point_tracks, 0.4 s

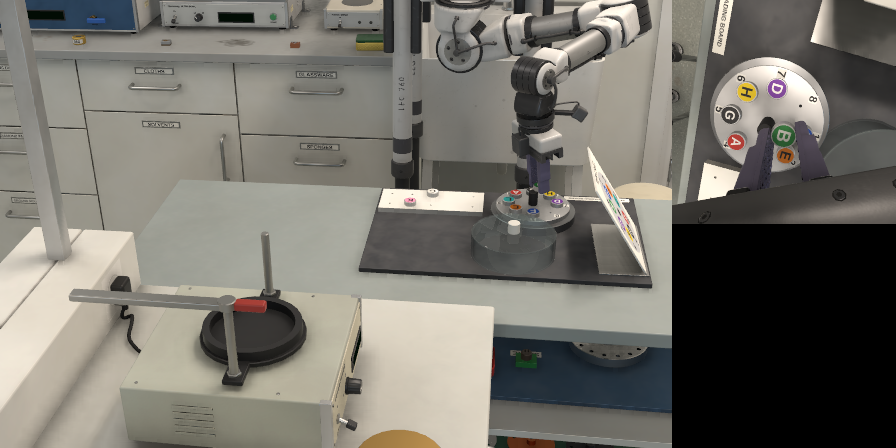R 392 -79 1862, 16 85 50, 33 44 -84, 24. Camera 909, -4 -88 -47
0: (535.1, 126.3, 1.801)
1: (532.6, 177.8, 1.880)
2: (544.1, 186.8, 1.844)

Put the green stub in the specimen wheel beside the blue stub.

0: (548.0, 139.9, 1.797)
1: (548.3, 193.5, 1.866)
2: (553.7, 197.7, 1.849)
